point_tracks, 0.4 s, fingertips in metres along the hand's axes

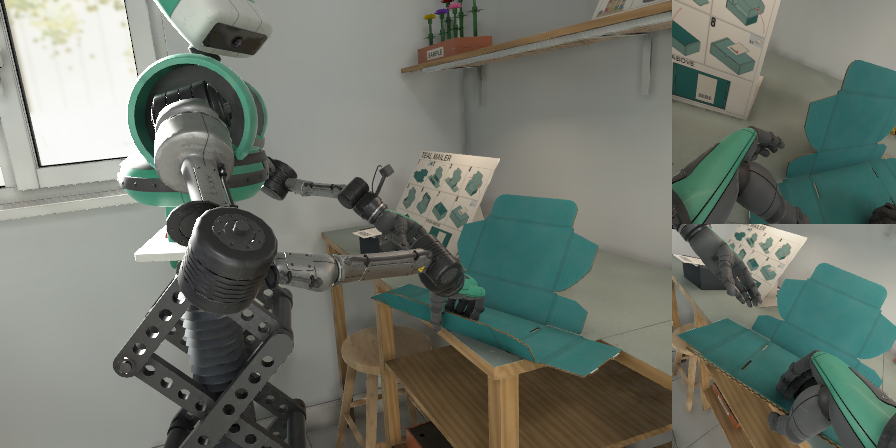R 205 177 915, -3 85 52, 69 -36 63, 25, tips 15 21 124, 21 62 125, 4 59 125, -12 65 122, -28 57 109. L 199 68 1118, 34 72 -60, -79 -13 -60, 94, tips 15 8 124, 21 -100 126, 4 -102 125, -13 -101 122, -28 -99 105. Base. Camera 422, -9 -97 -23
0: (454.4, 265.8, 0.852)
1: (437.6, 323.1, 0.901)
2: (450.7, 311.7, 0.929)
3 thumb: (0.015, 0.021, 0.124)
4 index: (0.021, 0.062, 0.125)
5 middle: (0.004, 0.059, 0.125)
6 ring: (-0.012, 0.065, 0.122)
7 little: (-0.028, 0.057, 0.109)
10: (399.7, 215.5, 1.190)
11: (404.2, 250.4, 1.084)
12: (438.4, 254.8, 1.152)
13 thumb: (0.015, 0.008, 0.124)
14 index: (0.021, -0.100, 0.126)
15 middle: (0.004, -0.102, 0.125)
16 ring: (-0.013, -0.101, 0.122)
17 little: (-0.028, -0.099, 0.105)
base: (0.000, 0.000, 0.000)

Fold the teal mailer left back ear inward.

0: (484.1, 261.5, 0.841)
1: (458.7, 322.4, 0.874)
2: (471.3, 315.3, 0.904)
3 thumb: (0.015, 0.023, 0.124)
4 index: (0.021, 0.061, 0.125)
5 middle: (0.004, 0.058, 0.125)
6 ring: (-0.012, 0.064, 0.122)
7 little: (-0.028, 0.058, 0.109)
10: (407.9, 221.9, 1.189)
11: (410.7, 261.6, 1.097)
12: (439.5, 264.6, 1.147)
13 thumb: (0.015, -0.004, 0.124)
14 index: (0.021, -0.087, 0.126)
15 middle: (0.004, -0.090, 0.125)
16 ring: (-0.013, -0.092, 0.122)
17 little: (-0.028, -0.089, 0.109)
base: (0.000, 0.000, 0.001)
